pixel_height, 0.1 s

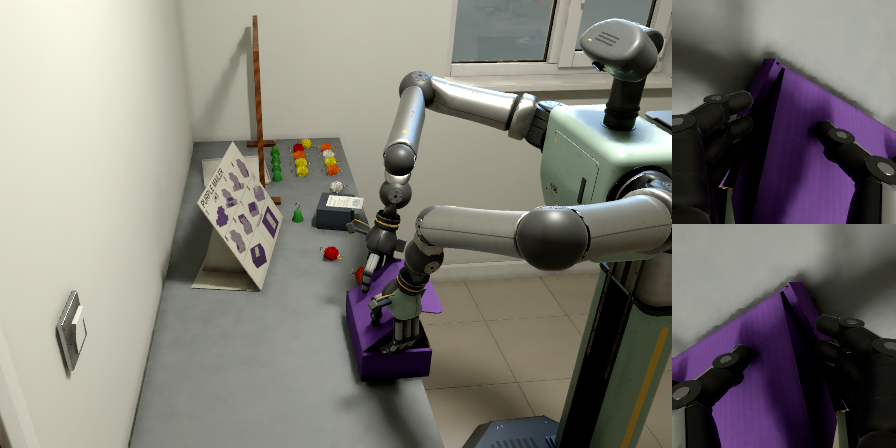R 96 866 1249, -23 95 -21, 31 27 91, 54, tips 0 -37 144, 23 35 147, 0 35 147, -23 35 147. L 120 865 1056, -27 95 14, -51 -26 82, 54, tips 0 36 145, 23 -35 146, 0 -35 146, -23 -35 147. Base. Camera 981, 1 49 87, 100 -1 0

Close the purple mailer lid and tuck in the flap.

R368282113500500500499t500501500i500500500m500500500r500498500 L384333113500500500499t500499500i500500500m500501500r500501500
